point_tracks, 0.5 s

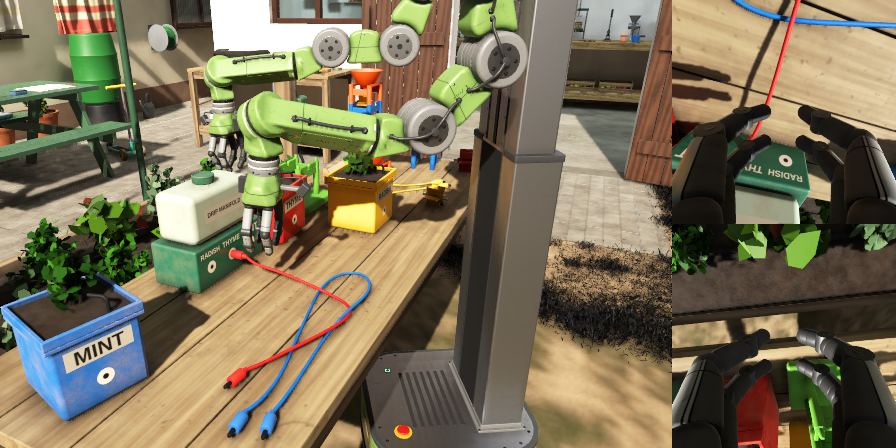R -302 -168 1490, 3 93 37, 50 -34 80, 26, tips 18 -21 147, 18 21 146, -18 21 147, -18 -22 147. L -145 37 1046, -6 91 41, -18 40 -90, 27, tips 18 21 147, 18 -21 147, -18 -21 146, -18 21 146. Base. Camera 542, -1 -92 -38
0: (224.4, 121.9, 1.445)
1: (223.4, 166.0, 1.472)
2: (234.2, 162.1, 1.509)
3: (0.018, -0.021, 0.147)
4: (0.018, 0.021, 0.146)
5: (-0.018, 0.021, 0.147)
6: (-0.018, -0.022, 0.147)
10: (262.8, 185.1, 0.997)
11: (259.0, 246.5, 1.025)
12: (266.2, 236.6, 1.067)
13: (0.018, 0.021, 0.147)
14: (0.018, -0.021, 0.147)
15: (-0.018, -0.021, 0.146)
16: (-0.018, 0.021, 0.146)
base: (0.000, 0.000, 0.000)

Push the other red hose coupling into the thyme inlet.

0: (224.4, 121.9, 1.445)
1: (223.4, 166.1, 1.472)
2: (234.2, 162.0, 1.509)
10: (242.9, 217.8, 0.871)
11: (249.7, 287.4, 0.898)
12: (242.5, 275.5, 0.937)
14: (0.018, -0.021, 0.146)
15: (-0.018, -0.022, 0.146)
base: (0.000, 0.000, 0.001)
